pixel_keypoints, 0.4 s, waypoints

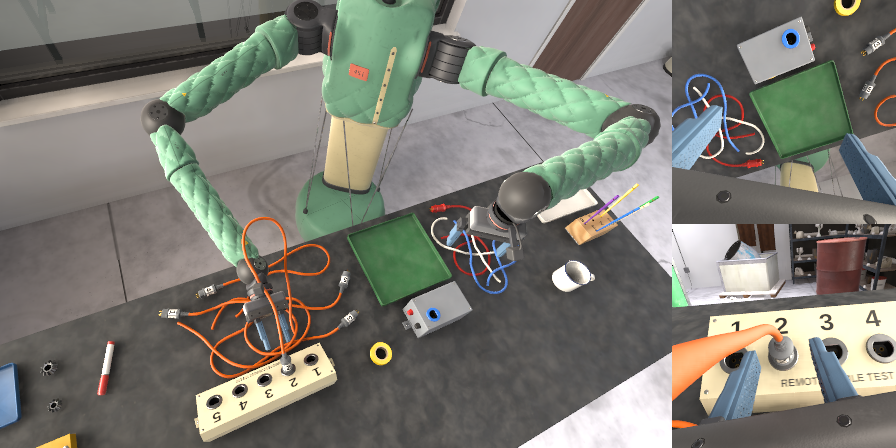R -155 310 990, 38 88 -29, -88 24 -42, 46. L 328 51 877, -11 50 86, -98 -21 0, 110. Camera 1986, 11 -50 -86

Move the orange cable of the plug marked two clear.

R418600483442659495422668469 L632494509596523513626542504
